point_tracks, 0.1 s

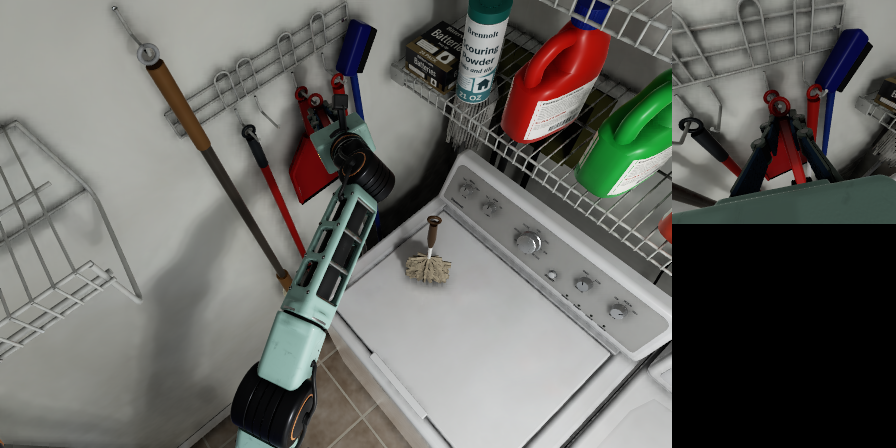R -31 -229 879, -28 -56 78, 89 -46 -1, 18. Camera 1177, -13 -49 -86
0: (336.6, 134.8, 0.785)
1: (311.7, 116.0, 0.879)
2: (328.3, 107.4, 0.879)

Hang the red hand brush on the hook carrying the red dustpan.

0: (335.8, 137.5, 0.795)
1: (313.4, 113.4, 0.883)
2: (322.7, 108.8, 0.883)
